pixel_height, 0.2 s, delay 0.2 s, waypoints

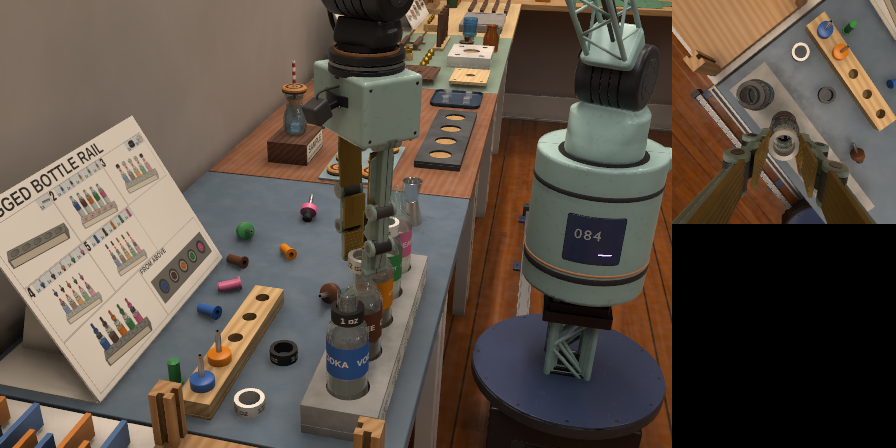R 36 457 854, 0 100 0, -50 0 87, 38. Base. Camera 665, 0 44 90, 100 0 0

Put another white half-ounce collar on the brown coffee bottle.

R362255197499501500489 B500500500
